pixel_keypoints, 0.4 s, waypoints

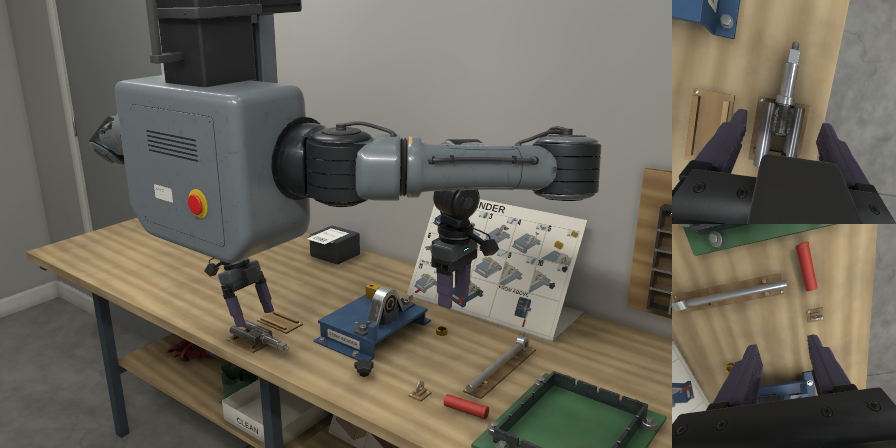R 240 146 1382, 3 94 34, -66 27 -70, 52. L -197 218 1629, 31 95 8, -66 28 -70, 80. Base. Camera 818, -3 -94 -34

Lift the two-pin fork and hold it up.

R617523500 L404592510404674510435650510 B500500500
